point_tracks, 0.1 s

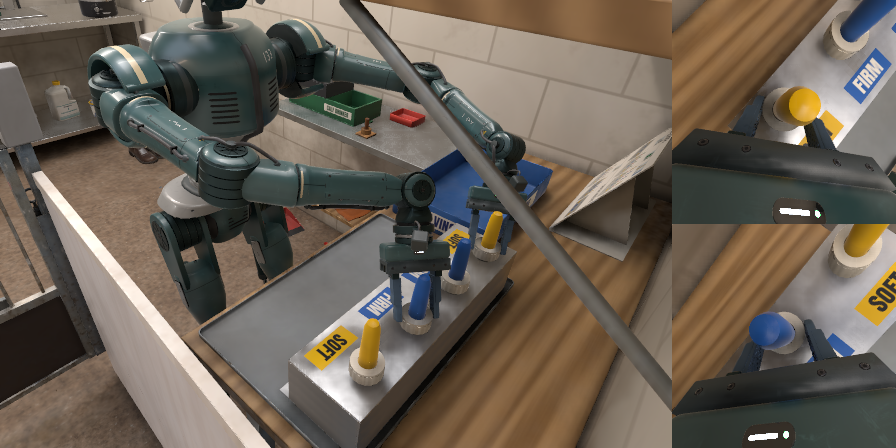R 138 151 738, 4 100 6, -99 5 -16, 55. L 320 47 908, -16 98 6, -97 -17 16, 54. Base. Camera 690, 5 -81 -58
0: (412.9, 241.6, 0.730)
1: (435.8, 309.2, 0.744)
2: (394.2, 312.9, 0.732)
10: (496.8, 189.1, 0.900)
11: (468.3, 242.1, 0.914)
12: (504.2, 248.4, 0.902)
base: (0.000, 0.000, 0.000)

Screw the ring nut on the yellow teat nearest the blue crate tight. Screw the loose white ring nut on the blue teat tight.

0: (419.2, 242.0, 0.731)
1: (434.0, 312.5, 0.737)
2: (396.4, 310.8, 0.737)
10: (503.4, 190.4, 0.898)
11: (471.3, 241.0, 0.918)
12: (503.1, 249.9, 0.897)
base: (0.000, 0.000, -0.001)
